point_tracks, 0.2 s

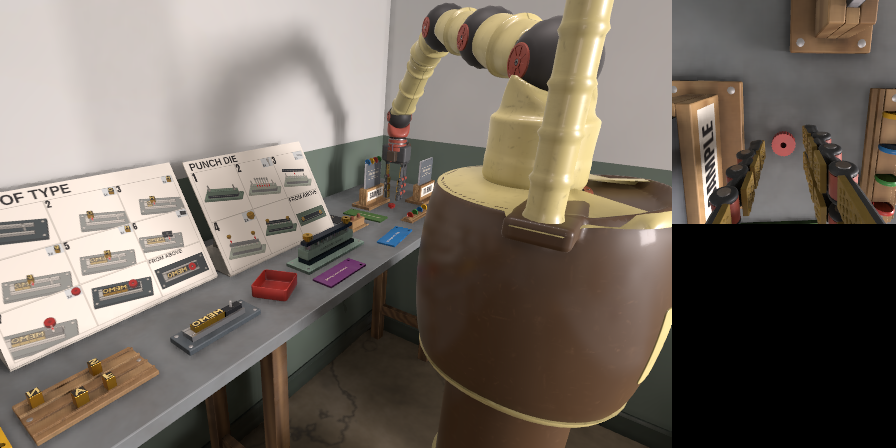R 214 -115 1478, -2 93 37, 83 22 -51, 36. Base. Camera 1332, 2 -93 -36
0: (394.9, 160.4, 1.434)
1: (385.8, 190.9, 1.492)
2: (399.3, 193.6, 1.463)
base: (0.000, 0.000, 0.000)

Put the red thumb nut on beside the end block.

0: (393.9, 164.4, 1.436)
1: (384.7, 194.7, 1.494)
2: (398.2, 197.5, 1.466)
